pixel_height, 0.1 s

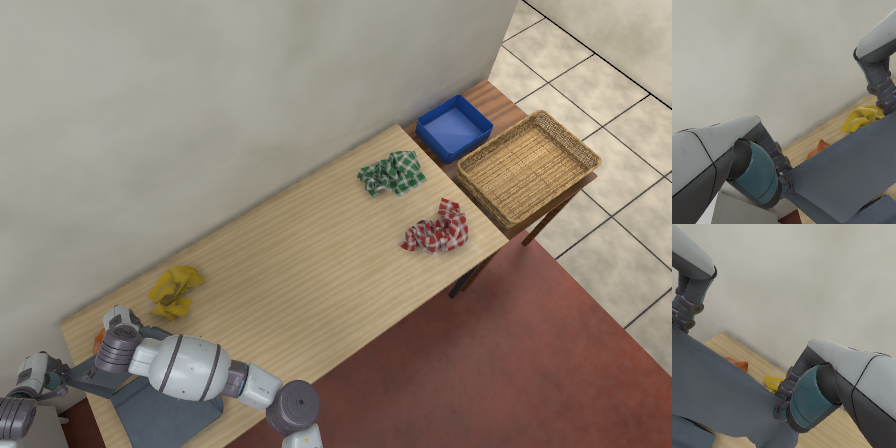R -628 1202 247, -1 100 2, -57 -3 82, 1, tips 22 40 153, 30 61 154, 8 63 154. L -804 1199 128, -2 100 3, 56 3 -83, 2, tips 21 -40 153, 30 -62 155, 5 -63 155. Base. Camera 1500, -3 90 43, 100 4 0

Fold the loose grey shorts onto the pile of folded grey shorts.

R135328283502500503499t504537484i498476488m499489494 L064371287502500502498t505461484i497525488m502512493 B500500500
